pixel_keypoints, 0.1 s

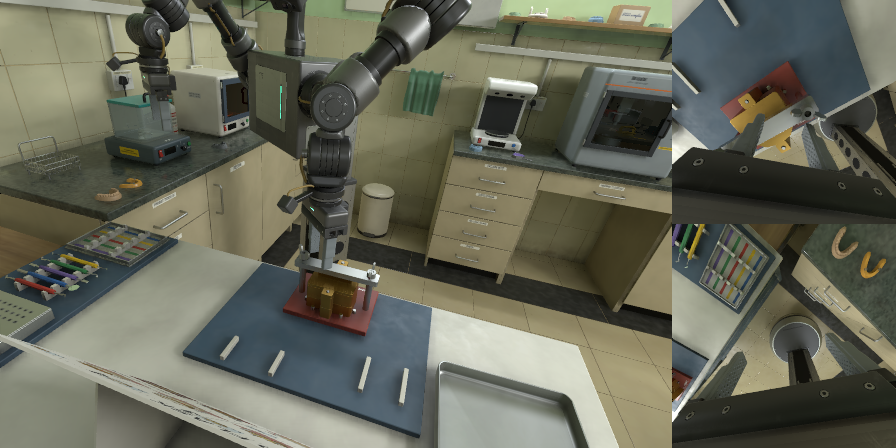R -464 -275 921, -9 87 48, -57 -44 70, 110. L -32 62 705, -9 88 47, -45 -46 76, 53. Base. Camera 526, 9 -87 -48

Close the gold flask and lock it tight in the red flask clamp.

R319272500 L488473467476540471492570469 B500500500
